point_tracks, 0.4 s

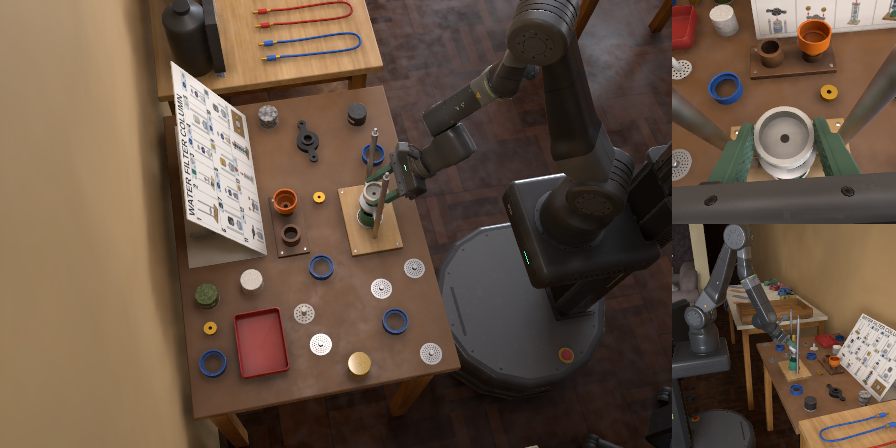R 92 -77 1528, -74 41 54, -19 -89 41, 51. Base. Camera 1499, 3 -43 -90
0: (415.5, 167.0, 1.464)
1: (377.6, 203.5, 1.514)
2: (371.1, 177.1, 1.543)
base: (0.000, 0.000, 0.000)

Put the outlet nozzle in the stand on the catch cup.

0: (414.0, 171.5, 1.483)
1: (376.2, 205.5, 1.535)
2: (370.7, 183.3, 1.560)
